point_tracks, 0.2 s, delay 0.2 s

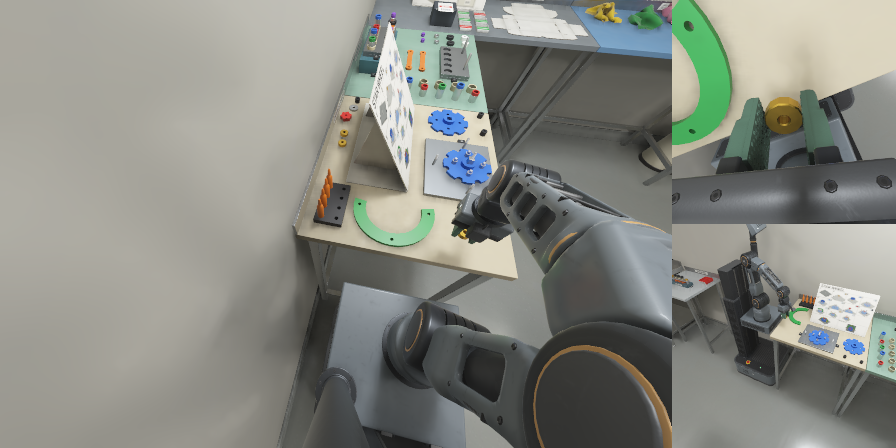R 302 18 533, 6 41 91, 88 41 -24, 29. Base. Head 12 60. Camera 561, 0 -50 -87
0: (494.5, 206.1, 0.424)
1: (454.4, 226.4, 0.539)
2: (475.7, 235.0, 0.527)
base: (0.000, 0.000, 0.000)
head: (0.210, 1.049)

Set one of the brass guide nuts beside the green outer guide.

0: (482.9, 216.8, 0.457)
1: (453.2, 236.2, 0.569)
2: (461.4, 239.6, 0.564)
